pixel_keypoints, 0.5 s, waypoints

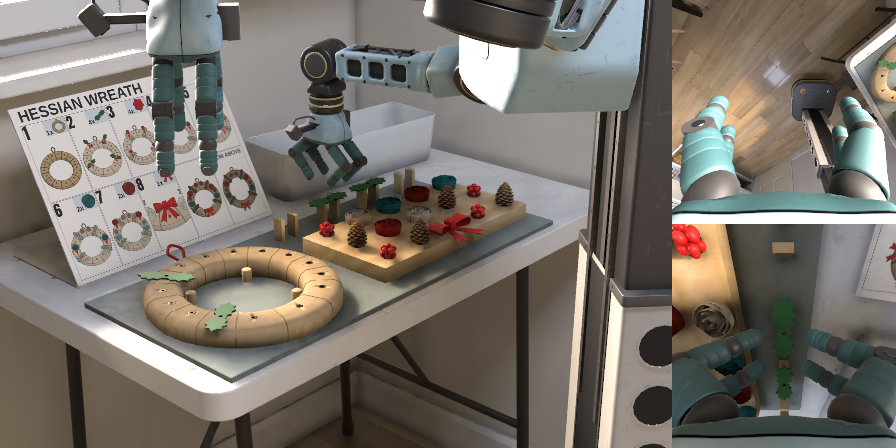R -14 -72 1977, 1 93 37, -72 -25 64, 36, tips 19 -27 111, 19 26 110, -19 26 110, -19 -27 111. L -133 -79 1032, 1 93 37, -5 -37 93, 112, tips 19 66 131, 19 -66 131, -19 -66 131, -19 66 131. Base. Camera 754, -1 -93 -37

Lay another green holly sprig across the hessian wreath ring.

R490372506503473505479462507t500500500i500500500m500500500r500500500 L348177500361341500351405500 B500500500
